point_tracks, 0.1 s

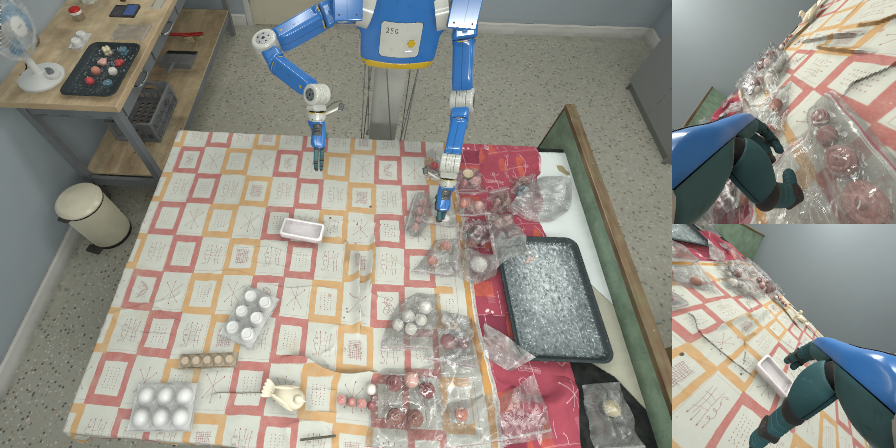R -56 -255 1396, 1 51 86, -7 86 -51, 96, tips 15 -12 123, 21 106 124, 4 106 125. L 407 -38 1509, 1 51 86, 6 -86 51, 16, tips 17 -25 106, 17 -69 108, 6 -43 74. Base. Camera 2072, -1 -51 -86
0: (318.5, 131.6, 1.293)
1: (321.5, 143.1, 1.426)
2: (318.6, 166.9, 1.367)
3: (0.015, -0.012, 0.123)
4: (0.021, 0.106, 0.124)
5: (0.004, 0.106, 0.125)
10: (443.0, 196.6, 1.405)
11: (435.6, 209.8, 1.518)
12: (436.2, 217.3, 1.499)
13: (0.017, -0.025, 0.106)
14: (0.017, -0.069, 0.108)
15: (0.006, -0.043, 0.074)
base: (0.000, 0.000, 0.000)

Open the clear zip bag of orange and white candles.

0: (318.6, 131.6, 1.293)
1: (321.5, 143.1, 1.426)
2: (318.6, 166.9, 1.367)
10: (442.1, 199.0, 1.419)
11: (434.7, 211.9, 1.531)
12: (435.4, 219.4, 1.513)
14: (0.017, -0.069, 0.107)
15: (0.006, -0.043, 0.075)
